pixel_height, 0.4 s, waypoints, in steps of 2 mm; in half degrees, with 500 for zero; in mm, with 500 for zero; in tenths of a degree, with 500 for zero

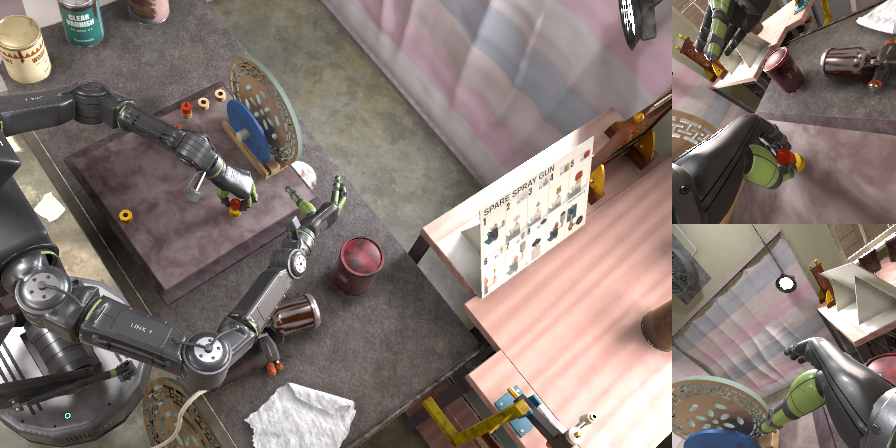R 180 1378 799, -22 24 95, 97 -9 24, 96, tips 15 -12 123, 21 106 124, 4 106 125, -13 107 122, -28 104 102. L 1 1527 813, 0 100 1, -99 0 12, 20, tips 15 -30 125, 21 -64 125, 4 -64 124, -12 -60 122, -28 -61 110. Base. Camera 2452, 15 88 45, 99 -17 0

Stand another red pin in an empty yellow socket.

R313185537 L234204460500500500485t500493498i500503499m500501500r500500500l500500500 B500500500
